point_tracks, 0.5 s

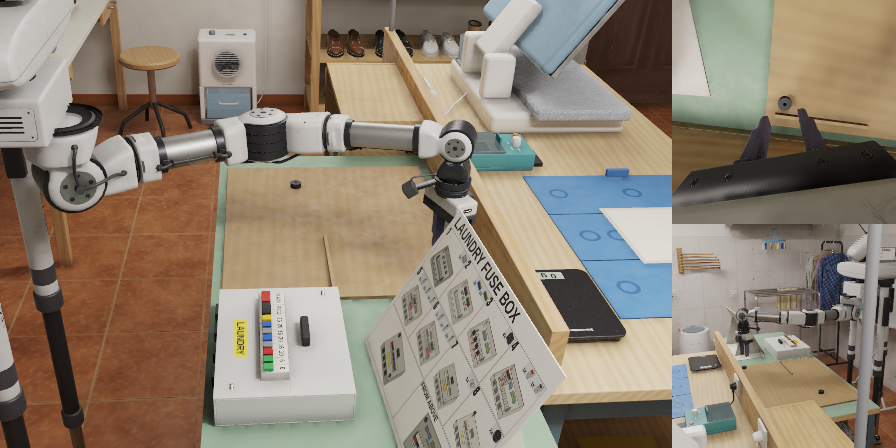R 213 43 1507, -4 87 49, -45 -45 77, 38. Base. Camera 881, 4 -87 -50
0: (450.2, 190.7, 1.448)
1: (451.7, 252.3, 1.484)
2: (435.0, 238.1, 1.529)
base: (0.000, 0.000, 0.000)

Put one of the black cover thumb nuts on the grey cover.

0: (449.6, 209.1, 1.467)
1: (451.6, 269.3, 1.504)
2: (435.3, 254.7, 1.549)
